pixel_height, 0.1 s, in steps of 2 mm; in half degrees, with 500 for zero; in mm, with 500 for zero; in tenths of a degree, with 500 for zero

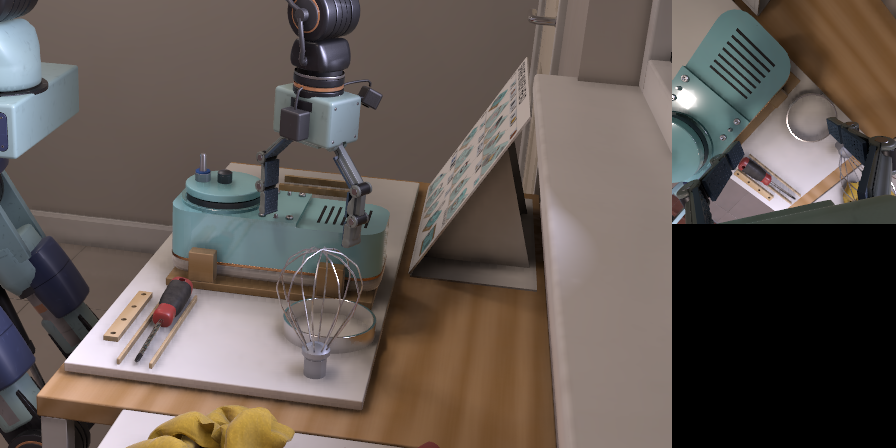R -5 505 1319, -1 100 2, 76 2 -65, 132. Base. Camera 1366, 2 35 93, 100 -6 0

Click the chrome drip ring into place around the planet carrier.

R324262411500484498500 B500500500
